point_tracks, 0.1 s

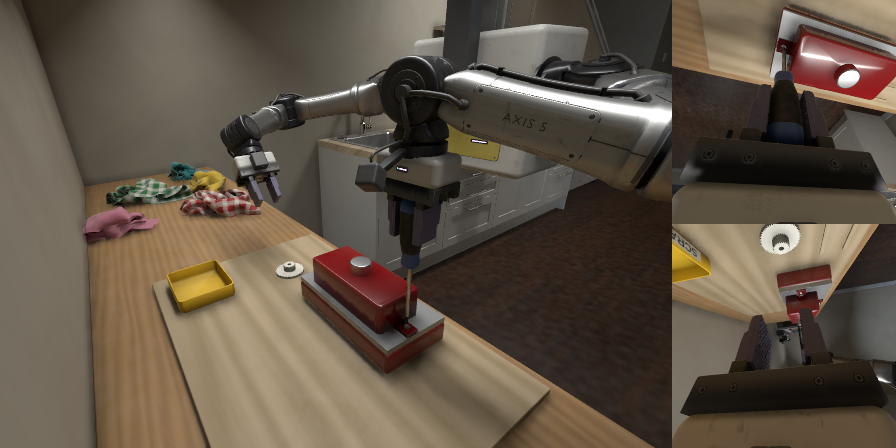R -160 -62 792, 40 89 -21, 82 -25 51, 34. L 103 6 460, 3 92 40, -63 -29 72, 29. Base. Camera 427, -3 -92 -40
0: (247.9, 152.4, 0.818)
1: (255.1, 198.7, 0.779)
2: (276.6, 193.8, 0.806)
10: (417.5, 136.8, 0.413)
11: (397.7, 222.3, 0.478)
12: (426.4, 233.2, 0.443)
base: (0.000, 0.000, 0.000)

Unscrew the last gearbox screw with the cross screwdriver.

0: (247.8, 152.3, 0.818)
1: (255.0, 198.6, 0.778)
2: (276.5, 193.7, 0.806)
10: (417.2, 141.8, 0.415)
11: (406.8, 228.9, 0.471)
12: (416.1, 234.4, 0.454)
